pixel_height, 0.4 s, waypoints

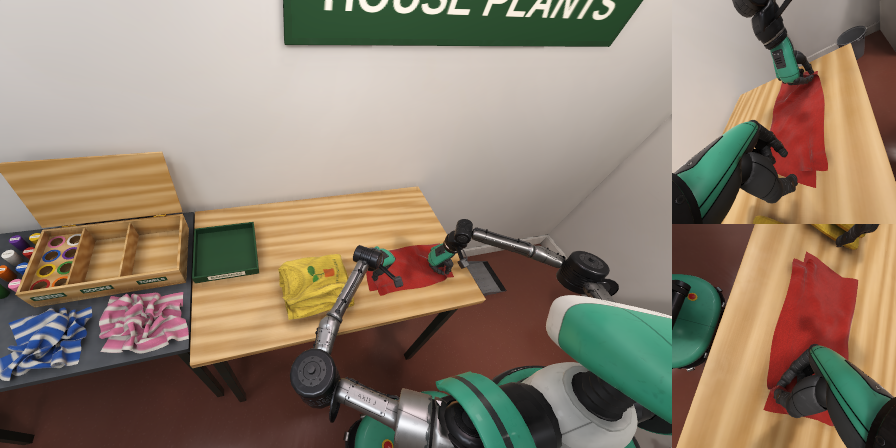R 495 937 587, 54 84 -6, -83 55 10, 0, tips 15 39 123, 17 53 125, 7 45 63, -10 43 56, -22 42 51. L 237 883 532, -1 100 1, -70 0 -72, 16, tips 15 -25 124, 15 -69 126, 7 -44 74, -10 -40 66, -21 -39 59. Base. Camera 971, 8 76 64, 99 -10 0

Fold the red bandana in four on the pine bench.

R439270030499500502500t501511496i502489495m500500500r500500500l500500500 L379273088500500500501t500500500i500500500m500500500r500500500l500500500 B500500500
